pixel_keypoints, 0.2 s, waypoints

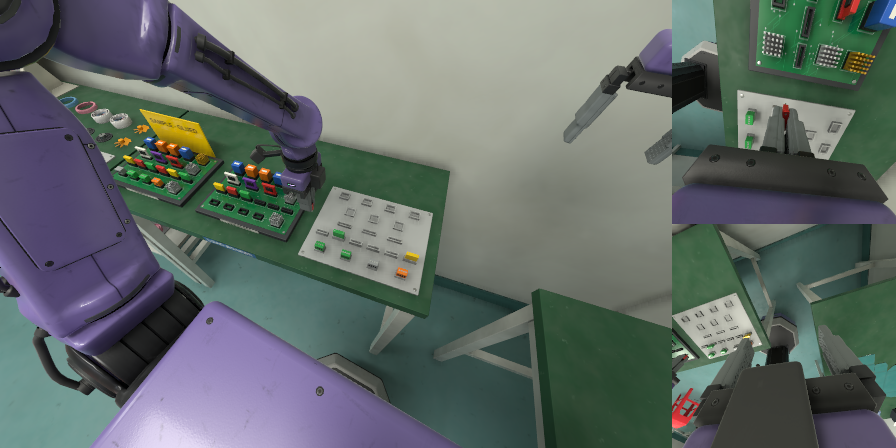R 405 -120 356, 0 58 82, 89 38 -26, 94. L -69 -50 586, 1 58 81, 35 -76 54, 8. Camera 542, 0 -58 -82

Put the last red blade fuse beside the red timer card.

R870231500 L436396534448450525444459533
